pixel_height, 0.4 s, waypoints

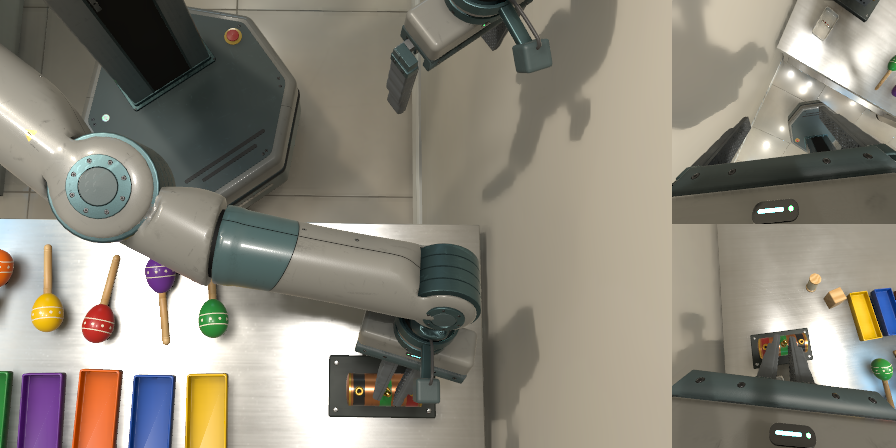R 71 845 -81, -14 87 -48, -96 0 29, 16. L 128 683 301, 0 100 0, -82 0 -57, 128. Camera 963, 0 99 17, 100 0 0

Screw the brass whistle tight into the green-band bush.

R387391118500463500500 L444068280500500500500
